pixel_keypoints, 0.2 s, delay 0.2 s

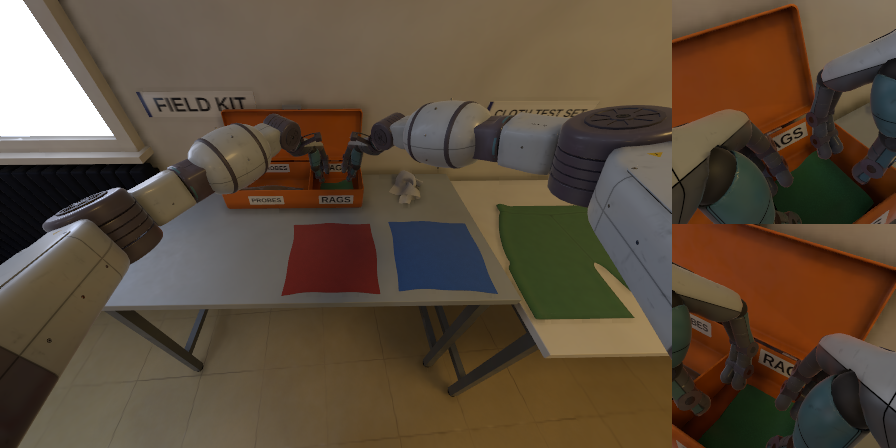R 45 -190 898, -30 70 65, -18 -71 68, 30, tips 21 33 153, 30 83 154, 6 83 154. L -48 -185 895, 30 70 64, -16 70 -69, 29, tips 21 -33 153, 30 -83 154, 6 -83 154. Base. Head 0 45. Camera 1448, 0 -71 -71

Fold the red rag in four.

R524374492514423495511415487t500500500i500500500m500500500 L473376492484425495485417487t500500500i500500500m500500500 B500500500
